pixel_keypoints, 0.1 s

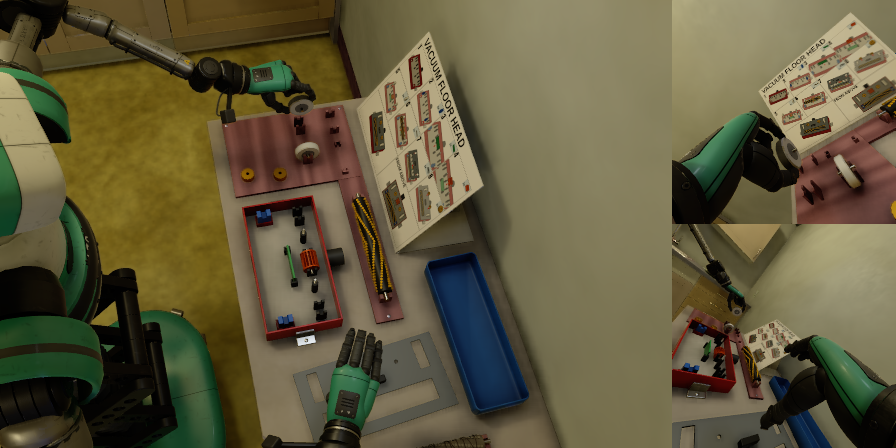R 21 246 1255, 11 -19 98, 20 -96 -21, 96, tips 15 -12 123, 21 106 124, 4 106 125, -13 107 122, -28 104 102. L -84 -263 1574, 44 33 84, -87 39 30, 30, tips 15 -18 124, 16 -81 125, 6 -44 64, -10 -42 56, -22 -42 51. Base. Camera 2171, 5 -47 -88

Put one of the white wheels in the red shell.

R504752500t500500500i500500500r500500500l500500500 L435301476455348477470338480t501488498i500510499m500500500r500500500l500500501 B500500500
